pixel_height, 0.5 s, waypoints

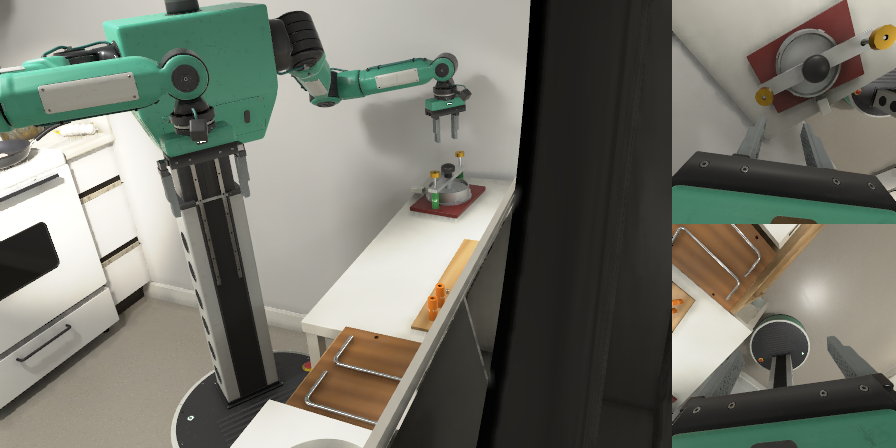R -250 354 878, 0 100 0, -88 0 -48, 110. L 277 545 1667, 0 100 1, -95 1 -32, 46. Base. Camera 724, -5 43 90, 99 11 0

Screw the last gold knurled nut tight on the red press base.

R210198370500500500500 L421125207499501500500 B500500500
